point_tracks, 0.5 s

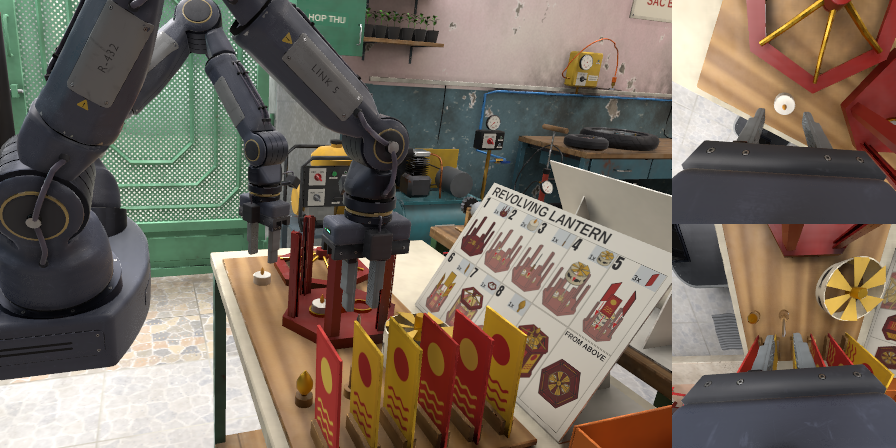R 34 106 726, -7 95 31, 92 -6 39, 26. L -156 61 1106, -7 95 31, 74 26 -63, 54. Base. Camera 1251, 7 -95 -31
0: (366.9, 217.2, 0.689)
1: (344.4, 300.5, 0.717)
2: (374.2, 296.6, 0.735)
10: (263.5, 197.4, 1.069)
11: (273.1, 256.8, 1.083)
12: (250.8, 246.7, 1.129)
base: (0.000, 0.000, 0.000)

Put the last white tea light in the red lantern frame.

0: (365.2, 232.3, 0.695)
1: (342.8, 314.3, 0.723)
2: (372.5, 310.2, 0.741)
10: (263.2, 205.6, 1.074)
11: (272.8, 264.6, 1.087)
12: (250.5, 254.2, 1.133)
